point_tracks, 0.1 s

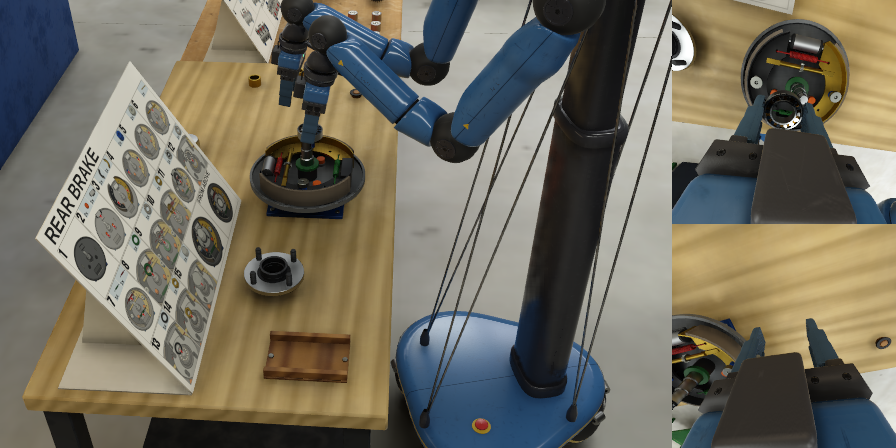R -115 -314 2047, -13 75 64, 17 -62 76, 60. L -56 -201 1806, -18 75 63, 7 -63 77, 53. Base. Camera 2038, -1 -78 -63
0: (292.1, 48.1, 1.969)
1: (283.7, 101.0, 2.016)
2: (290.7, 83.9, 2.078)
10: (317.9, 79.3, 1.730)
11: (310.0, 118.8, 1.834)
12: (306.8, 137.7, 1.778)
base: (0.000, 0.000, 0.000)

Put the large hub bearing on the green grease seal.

0: (292.2, 48.0, 1.969)
1: (283.8, 101.0, 2.016)
2: (290.8, 83.9, 2.077)
10: (313.3, 74.3, 1.752)
11: (306.3, 115.0, 1.853)
12: (303.4, 130.9, 1.804)
